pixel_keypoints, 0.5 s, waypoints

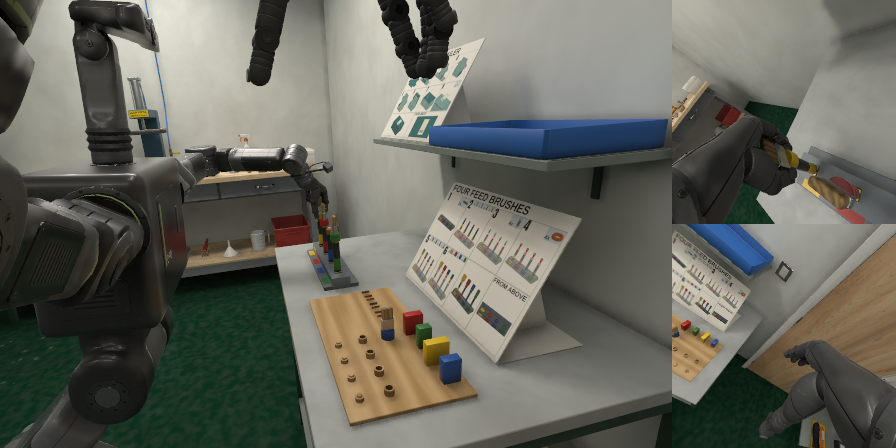R 4 -115 266, 7 96 28, 98 -12 18, 96, tips 15 -12 123, 21 106 124, 4 106 125, -13 107 122, -28 104 102. L -56 -36 1254, 6 96 28, -41 28 -87, 22, tips 15 -27 124, 24 -64 125, 6 -64 125, -10 -43 56, -22 -42 51. Base. Camera 462, -7 -96 -28

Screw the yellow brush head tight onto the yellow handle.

R492073499 L480430500479483513486482487t501481495i499511497m500508497r500500500l501501500 B500500500
